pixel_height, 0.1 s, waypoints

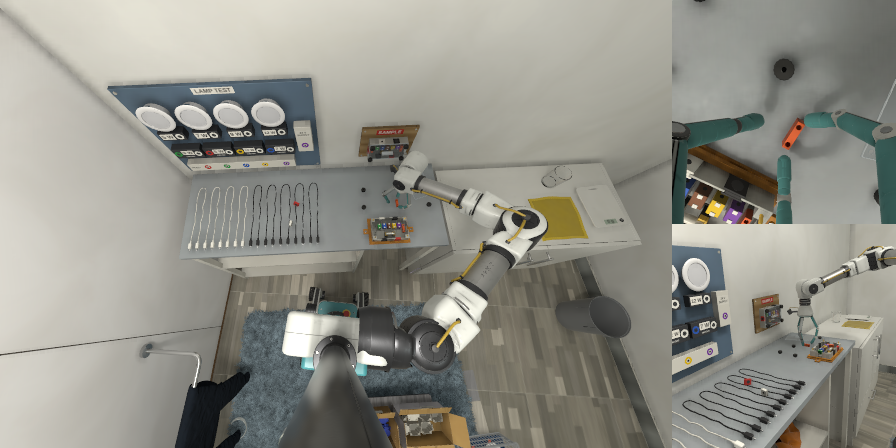R 272 1015 481, 0 100 0, 100 0 7, 48, tips 0 -30 199, 27 15 199, -27 16 199. Base. Camera 1044, 0 94 34, 100 0 0

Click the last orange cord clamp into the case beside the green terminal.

R394201015500499501490t500507500i496498500m504498500 B500500500
